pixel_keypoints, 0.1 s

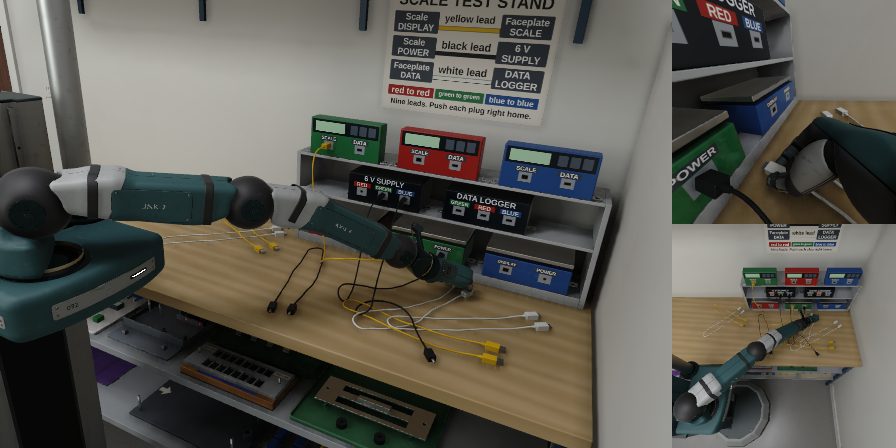R 302 146 1215, 27 38 89, 91 20 -36, 4, tips 16 32 125, 16 59 126, 6 44 73. Base. Camera 584, 5 -93 -37

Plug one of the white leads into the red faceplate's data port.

R617566500616586499623588502t501516494i503485494m500500497 B500500500
